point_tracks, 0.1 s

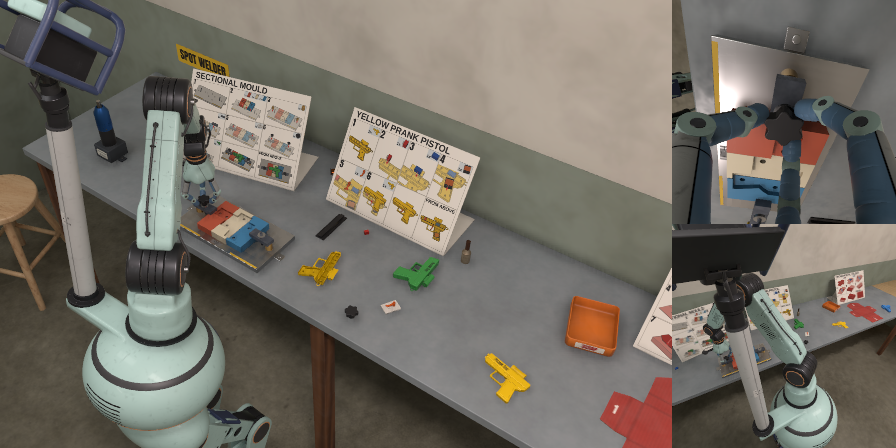R -394 -74 2080, 1 74 67, 82 -39 42, 30, tips 0 -23 145, 22 7 146, -14 17 146. Base. Camera 1444, 0 -73 -68
0: (197.2, 166.1, 1.999)
1: (195.3, 201.2, 2.070)
2: (210.2, 195.0, 2.090)
3: (0.000, -0.023, 0.145)
4: (0.022, 0.007, 0.146)
5: (-0.014, 0.017, 0.146)
base: (0.000, 0.000, 0.000)

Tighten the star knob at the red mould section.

0: (196.9, 166.3, 1.999)
1: (197.9, 201.0, 2.070)
2: (207.1, 195.4, 2.089)
3: (0.000, -0.013, 0.140)
4: (-0.001, 0.007, 0.137)
5: (-0.004, -0.007, 0.135)
